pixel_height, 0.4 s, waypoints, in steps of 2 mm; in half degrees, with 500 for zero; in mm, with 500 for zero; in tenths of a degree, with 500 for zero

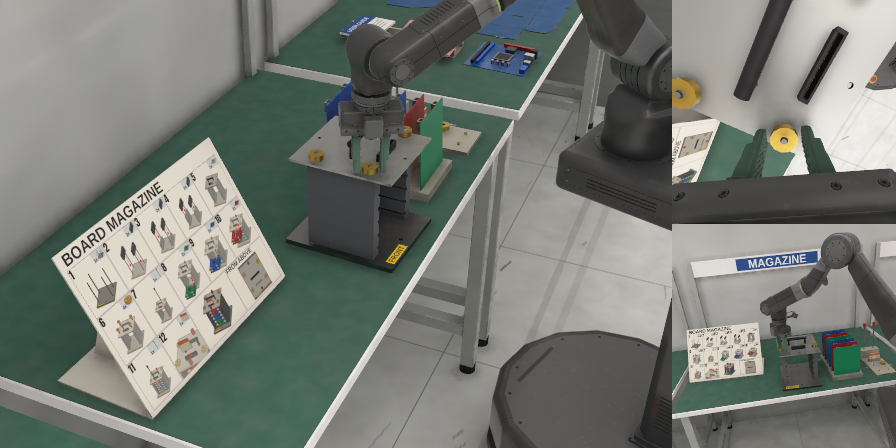R 63 891 1533, 0 100 0, 100 0 9, 37. Base. Camera 1906, 0 55 83, 100 0 0

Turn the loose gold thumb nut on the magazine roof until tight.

R369164507501409500486 B500500500
